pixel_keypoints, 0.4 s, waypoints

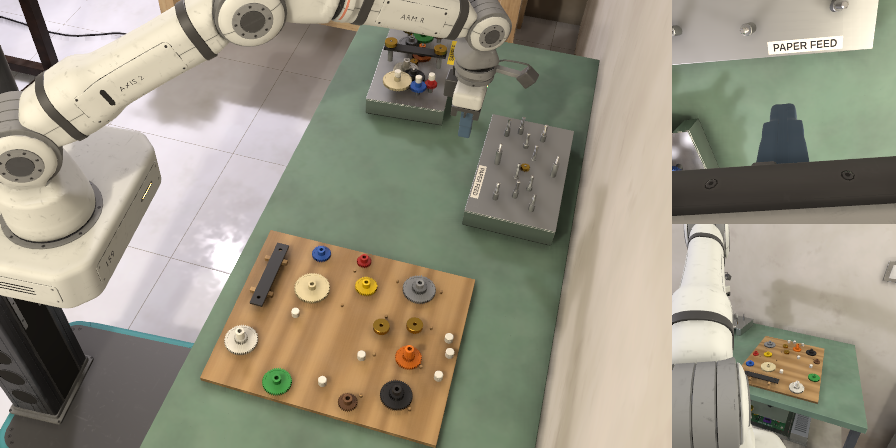R 229 -168 1338, 0 64 77, -31 73 -61, 0. Base. Camera 1893, 0 -65 -76

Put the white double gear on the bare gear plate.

R620282492613358493611369493 B500500500
